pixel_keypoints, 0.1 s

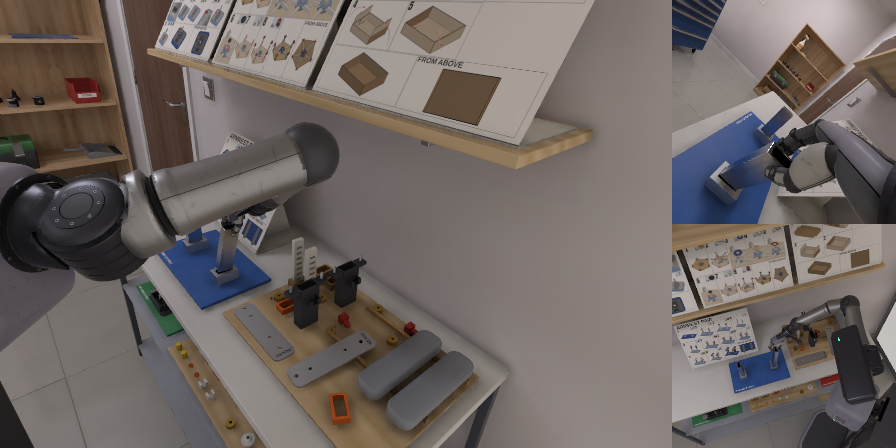R -263 13 970, -32 78 53, -62 -60 51, 15, tips 13 25 104, 19 52 105, 6 52 105, -8 36 47. Base. Camera 655, 5 -88 -47

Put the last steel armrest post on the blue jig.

R403450502397513506393505498t502520492i499490496m499489495r500500500
